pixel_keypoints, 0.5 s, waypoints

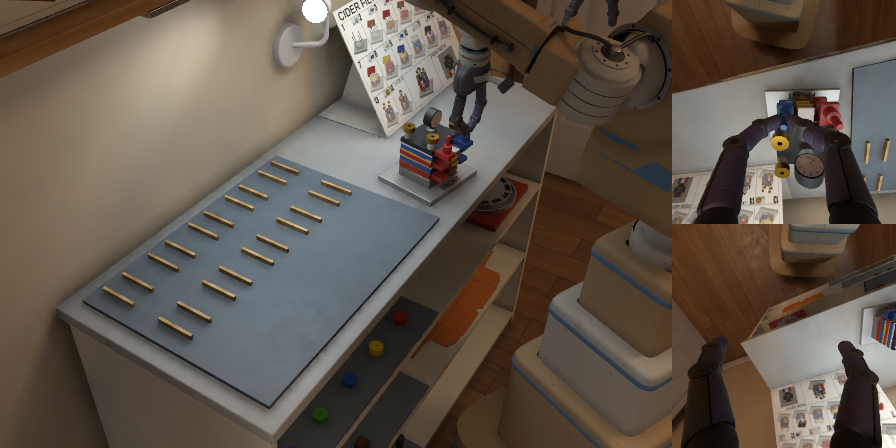R 512 -400 1481, 0 79 62, -85 33 -41, 126, tips 0 -74 146, 0 74 147. L 258 -190 1428, 4 75 66, -69 49 -52, 2, tips 0 10 146, 0 -9 147. Base. Camera 871, 0 -78 -62

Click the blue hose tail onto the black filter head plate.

R761129500i500500500 L635275501624361498635350503t500509500i500491500 B500500500
